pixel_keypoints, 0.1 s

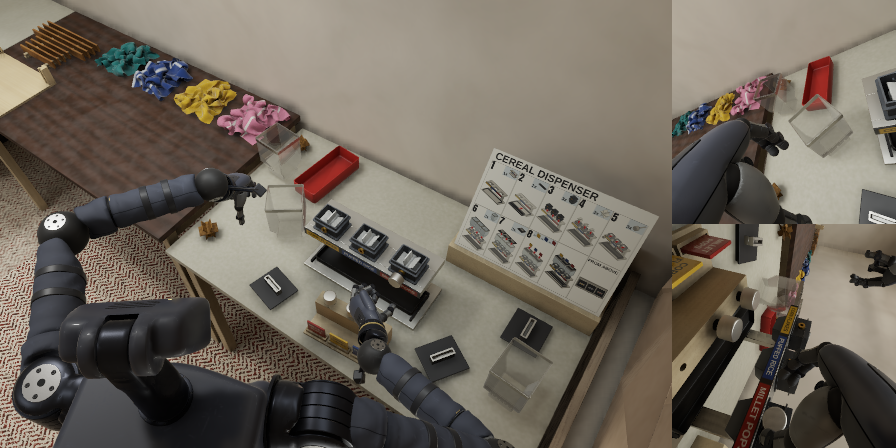R 107 187 1307, 57 -26 78, -77 -51 39, 58, tips 15 11 125, 23 83 126, 7 83 125, -10 40 66, -21 39 59. L -233 -46 1367, 4 62 78, -15 78 -61, 77, tips 15 -1 124, 24 -92 126, 6 -93 126, -10 -40 66, -22 -39 59. Base. Camera 1337, -5 -62 -78

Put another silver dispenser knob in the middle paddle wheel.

R512634495550630498525597499t500500500i500500500m500500500r500500500l500500500 L401425501t500500500i500500500m500500500r500499499l500500499 B500500500
